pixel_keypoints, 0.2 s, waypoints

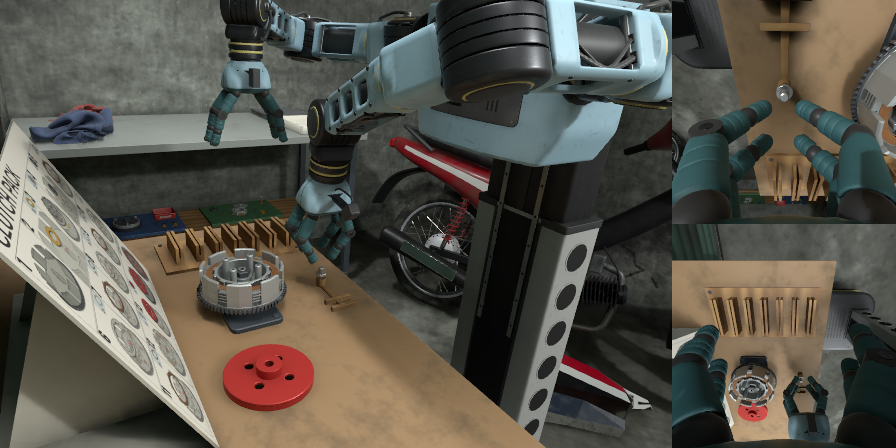R -168 -167 882, -6 93 36, 87 -14 48, 112, tips 19 -66 131, 19 66 131, -19 66 131, -19 -66 131. L -31 41 796, -13 86 49, -87 13 -47, 20, tips 19 18 131, 19 -18 131, -19 -19 131, -19 18 131. Base. Camera 391, 6 -93 -37

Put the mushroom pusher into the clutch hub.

R410266500t500500500i500500500m500500500r500500500 L489443501468540499492535502t500501500i500499501m500500501r500500501 B500500500
